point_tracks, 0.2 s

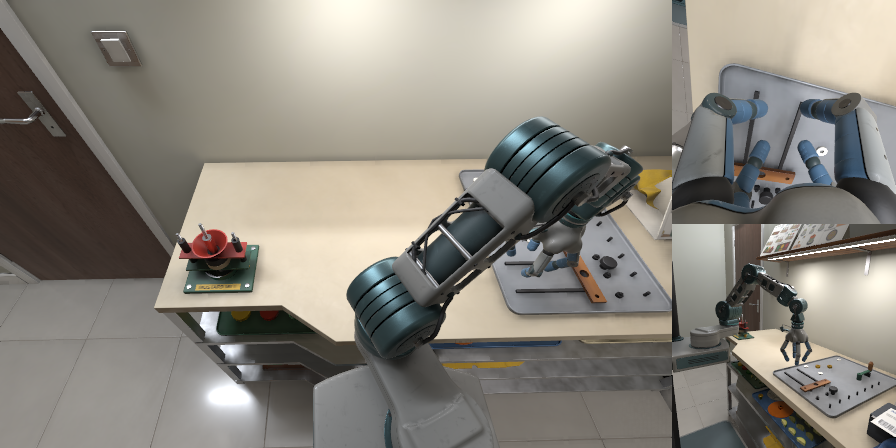R 466 82 768, -1 60 80, 49 -69 53, 61, tips 0 -40 157, 40 0 157, 0 40 157, -41 0 157. Base. Head -3 52. Camera 734, 0 -62 -78
0: (557.6, 227.6, 0.673)
1: (526.5, 270.4, 0.747)
2: (532.2, 245.0, 0.790)
3: (0.000, -0.040, 0.157)
4: (0.040, 0.000, 0.157)
5: (0.000, 0.040, 0.157)
6: (-0.041, 0.000, 0.157)
base: (0.000, 0.000, 0.000)
head: (-0.050, 0.899)

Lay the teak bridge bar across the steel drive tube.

0: (581.5, 229.7, 0.678)
1: (547.3, 271.6, 0.753)
2: (555.2, 247.6, 0.794)
6: (-0.040, 0.000, 0.157)
head: (-0.049, 0.900)
